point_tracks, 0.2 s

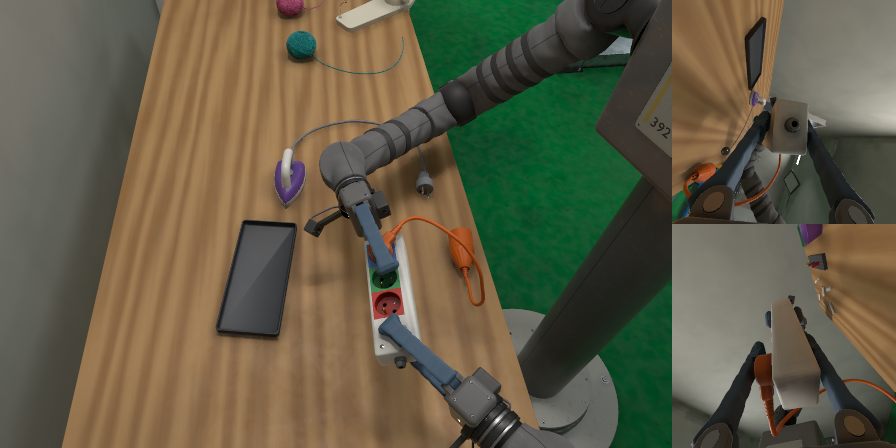R 84 79 783, 29 74 -61, 27 55 79, 58. L 86 160 731, -65 -56 51, -23 -49 -84, 42. Camera 845, -1 -60 -80
0: (364.0, 217.2, 0.857)
1: (384.3, 261.3, 0.752)
2: (393.5, 285.3, 0.814)
10: (459.4, 394.7, 0.669)
11: (391.8, 326.9, 0.705)
12: (397.6, 340.3, 0.757)

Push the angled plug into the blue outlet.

0: (364.6, 218.0, 0.858)
1: (386.6, 267.0, 0.767)
2: (391.6, 279.8, 0.798)
10: (459.7, 394.2, 0.668)
11: (392.6, 327.3, 0.707)
12: (397.2, 338.3, 0.750)
